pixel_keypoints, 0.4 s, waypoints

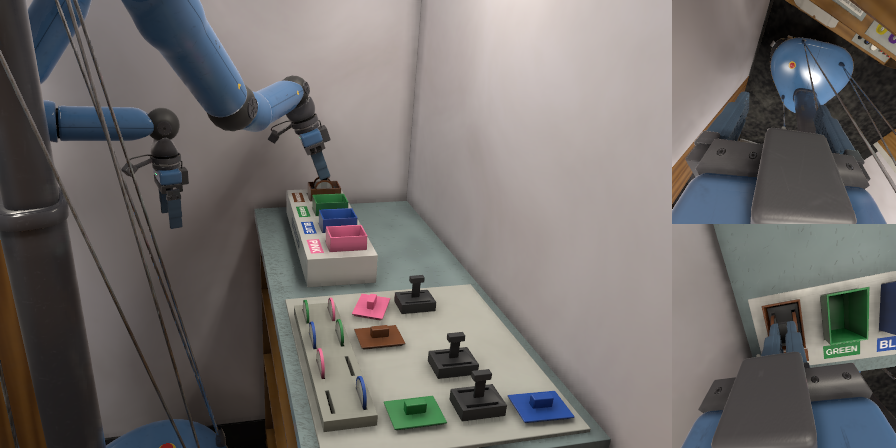R -33 -134 1523, 31 85 43, 18 39 -90, 11. L -400 -21 1423, -2 92 40, 44 36 -82, 94. Base. Camera 617, 2 -92 -40

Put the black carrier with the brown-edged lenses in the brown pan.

R471381510485440507486444513 L331415500 B500500500
